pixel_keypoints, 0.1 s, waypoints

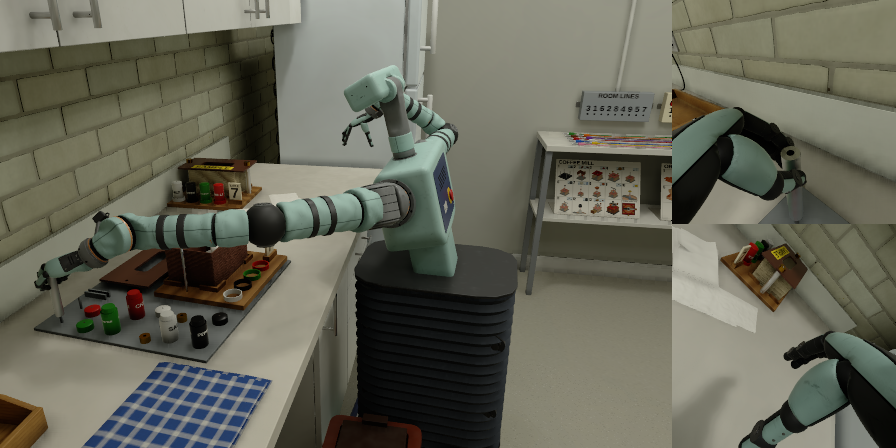R 78 -288 1876, 1 93 38, -95 -10 28, 81, tips 13 -10 103, 18 89 104, 3 90 105. L -602 123 1112, -55 54 64, 66 -20 73, 10, tips 13 -27 104, 21 -49 105, 6 -50 105. Base. Camera 640, -1 -93 -38

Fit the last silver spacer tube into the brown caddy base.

R521329500534380500507378500t500500500 L230520490223562488213566494t502481493i498508497m499510496 B500500500
